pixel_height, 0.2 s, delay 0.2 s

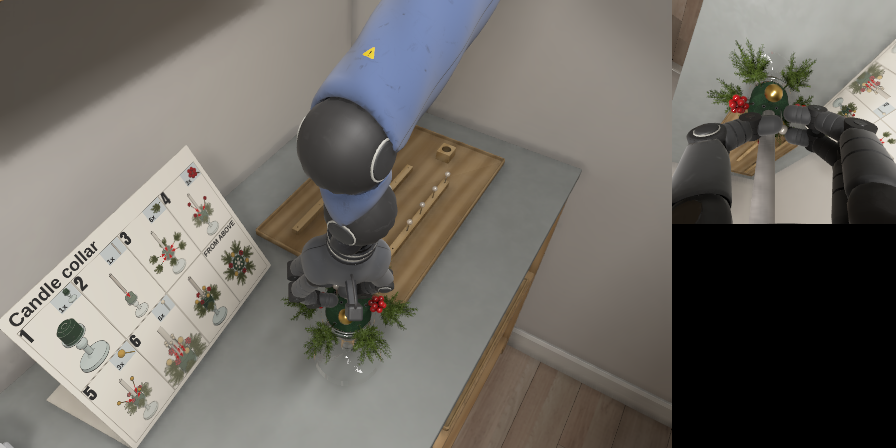R -2 665 486, -10 95 29, -99 -8 -7, 2, tips 0 -14 159, 15 9 159, -15 12 160. Base. Camera 898, 0 73 68, 100 0 0

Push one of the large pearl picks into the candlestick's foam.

R338292229499506498499t500502499i500500500m500496498 B500500500
